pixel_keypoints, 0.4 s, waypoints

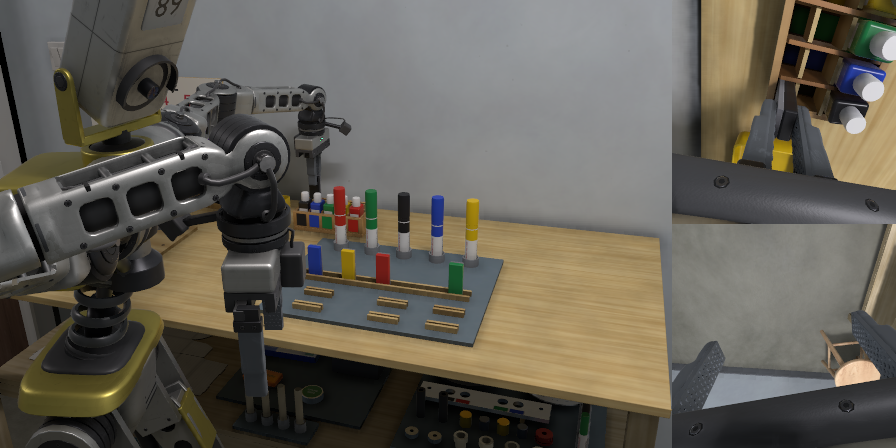R -72 127 734, 4 92 38, 6 -39 92, 110. L -54 -115 1832, 4 92 39, -37 38 -85, 15. Base. Camera 1524, -4 -92 -38

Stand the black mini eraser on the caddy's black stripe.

R419525500 L476377505476448507481442503 B500500500
